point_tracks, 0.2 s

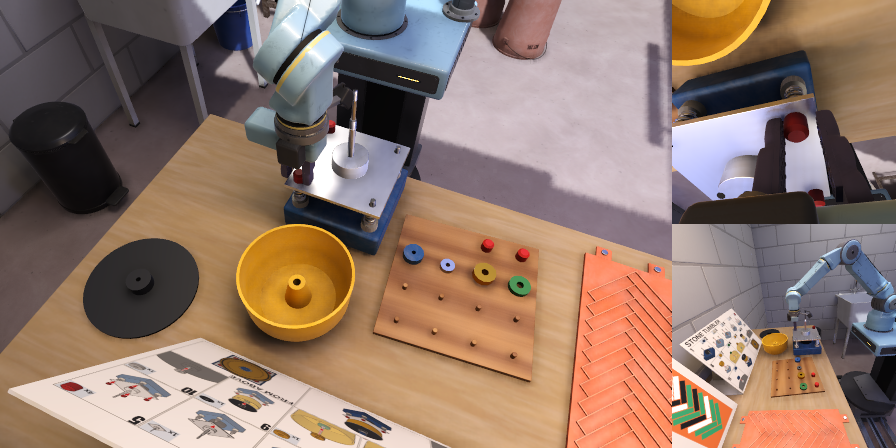R -46 -72 645, -2 58 82, -91 -35 22, 24. Base. Camera 605, 3 -58 -82
0: (300.1, 109.1, 0.547)
1: (316.9, 178.9, 0.640)
2: (290.1, 169.1, 0.650)
base: (0.000, 0.000, 0.000)

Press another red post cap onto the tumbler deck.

0: (300.1, 109.1, 0.547)
1: (319.2, 179.8, 0.639)
2: (287.5, 168.2, 0.651)
